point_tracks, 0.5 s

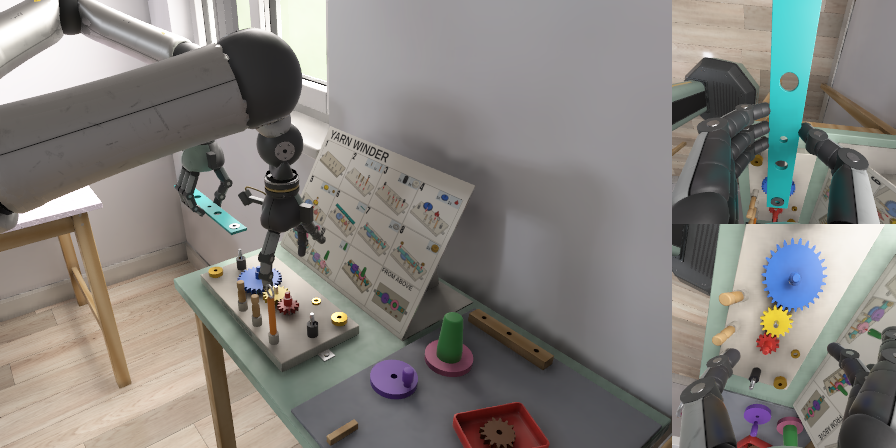R -93 73 962, 0 88 47, 45 -42 79, 103, tips 0 -62 145, 23 102 129, 0 58 147, -23 99 133. L -292 -47 1168, -4 89 44, 80 -24 55, 30, tips 0 25 145, 23 -23 146, 0 -23 146, -23 -23 146. Base. Camera 1422, -1 -88 -47
0: (282.0, 204.6, 0.905)
1: (266.7, 279.2, 0.914)
2: (301.4, 247.4, 1.011)
3: (0.000, -0.062, 0.145)
4: (0.023, 0.102, 0.129)
5: (0.000, 0.058, 0.147)
6: (-0.023, 0.099, 0.133)
10: (201.7, 151.6, 1.114)
11: (216.0, 200.0, 1.181)
12: (195.3, 204.8, 1.154)
13: (0.000, 0.025, 0.145)
14: (0.023, -0.023, 0.146)
15: (0.000, -0.023, 0.146)
16: (-0.023, -0.023, 0.146)
base: (0.000, 0.000, 0.000)

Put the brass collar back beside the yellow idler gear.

0: (292.9, 205.8, 0.904)
1: (289.6, 277.3, 0.921)
2: (300.7, 251.3, 1.000)
3: (0.000, -0.049, 0.145)
5: (0.000, 0.037, 0.137)
6: (-0.023, 0.102, 0.129)
10: (201.6, 151.5, 1.114)
11: (212.8, 200.6, 1.177)
12: (198.2, 204.1, 1.157)
13: (0.000, -0.001, 0.134)
14: (0.023, -0.011, 0.143)
15: (0.000, -0.009, 0.141)
16: (-0.023, -0.010, 0.142)
